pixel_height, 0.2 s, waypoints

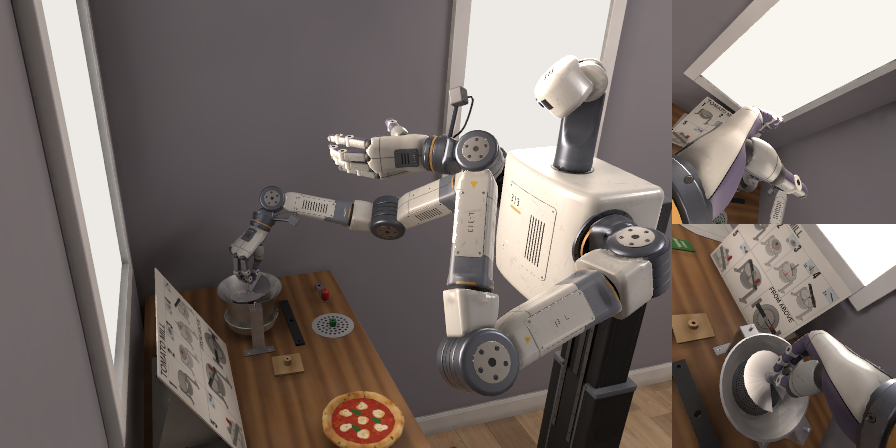R -233 806 1383, -2 100 -3, -65 -4 -76, 1, tips 15 37 125, 23 52 125, 6 53 125, -10 43 56, -22 42 51. L 49 295 1025, -46 -4 89, 88 -17 45, 96, tips 15 12 123, 21 -106 124, 4 -106 125, -13 -107 122, -28 -104 102. Camera 965, 0 42 91, 100 0 0

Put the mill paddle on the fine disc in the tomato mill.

R249277158500501500499t498508496i500498499m500495498r499499501l501500501 L362132669
